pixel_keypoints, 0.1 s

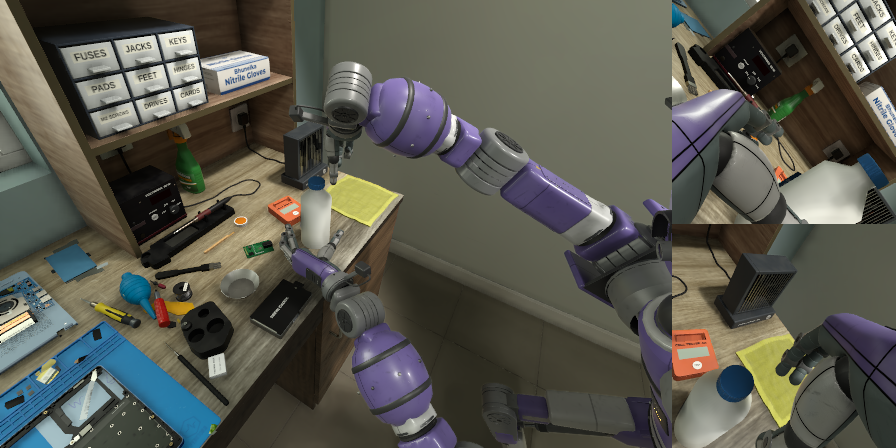R -4 -119 686, -6 76 65, 3 -65 76, 56, tips 15 11 125, 24 82 126, 6 82 125, -10 40 66. L -50 18 708, 5 -65 76, 100 7 -1, 96, tips 15 12 123, 21 -106 124, 4 -106 125, -13 -107 122. Camera 1337, 6 -76 -65

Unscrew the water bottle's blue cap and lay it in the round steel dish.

R500337500497431500498404500t500500500i500501500m500500500r500500500 L471568506502512505452506505t500498501i500502501m500502500r500502500
